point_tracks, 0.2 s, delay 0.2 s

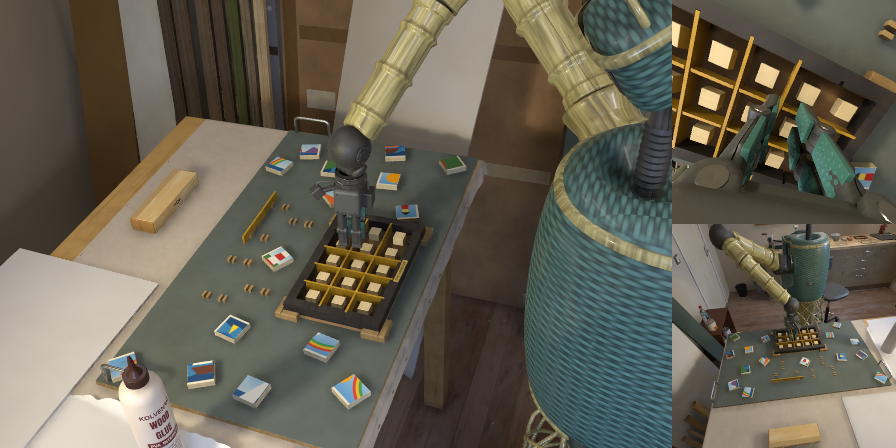R 35 23 1658, 4 76 65, 24 -63 73, 22. Base. Camera 2073, -8 -77 -63
0: (349.8, 190.2, 1.580)
1: (348.9, 239.9, 1.642)
2: (353.3, 227.5, 1.673)
base: (0.000, 0.000, 0.000)

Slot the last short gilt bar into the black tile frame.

0: (310.3, 174.7, 1.636)
1: (316.6, 223.2, 1.697)
2: (311.6, 212.0, 1.728)
